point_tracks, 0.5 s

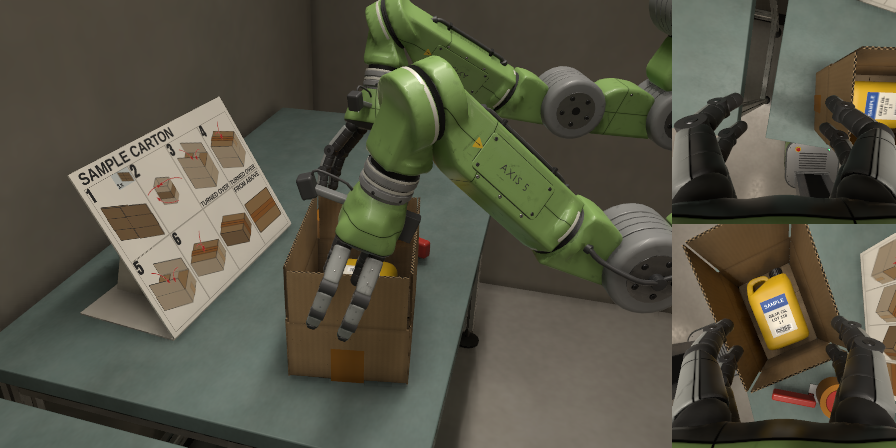R 42 -57 1002, -18 98 11, -87 -21 44, 110, tips 18 -65 149, 18 62 150, -18 61 149, -18 -61 150. L 2 84 760, -33 81 49, 15 -47 87, 91, tips 18 54 146, 18 -53 146, -18 -54 147, -18 54 147. Base. Camera 651, -1 -88 -47
0: (376.8, 109.3, 0.989)
1: (400.9, 194.5, 0.973)
2: (325.8, 179.0, 1.030)
3: (0.018, -0.065, 0.149)
4: (0.018, 0.062, 0.150)
5: (-0.018, 0.061, 0.149)
6: (-0.018, -0.061, 0.150)
10: (373.2, 211.6, 0.701)
11: (343.6, 269.5, 0.808)
12: (329.3, 323.3, 0.712)
13: (0.018, 0.054, 0.146)
14: (0.018, -0.053, 0.146)
15: (-0.018, -0.054, 0.147)
16: (-0.018, 0.054, 0.147)
base: (0.000, 0.000, 0.000)

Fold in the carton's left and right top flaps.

0: (393.0, 98.7, 1.043)
1: (390.5, 183.1, 1.020)
2: (348.3, 154.2, 1.134)
3: (0.018, -0.070, 0.146)
4: (0.018, 0.070, 0.146)
5: (-0.018, 0.070, 0.146)
6: (-0.018, -0.070, 0.146)
10: (373.1, 211.6, 0.701)
11: (343.4, 269.6, 0.808)
12: (329.2, 323.4, 0.712)
15: (-0.018, -0.054, 0.146)
16: (-0.018, 0.054, 0.146)
